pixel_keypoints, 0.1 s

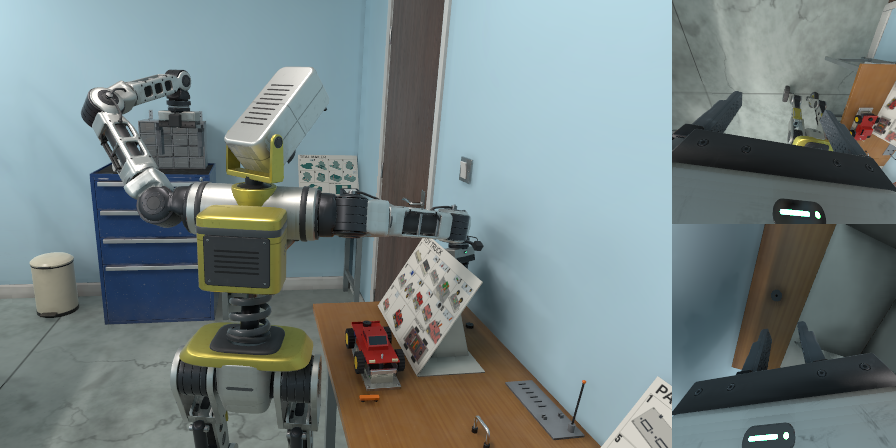R 396 194 1538, 5 100 8, -75 9 -66, 38. L -474 -222 1472, -4 96 27, 100 5 -5, 110. Base. Camera 721, 4 -96 -27

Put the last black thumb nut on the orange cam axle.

R621548498626599503621606497 L343331500 B500500500
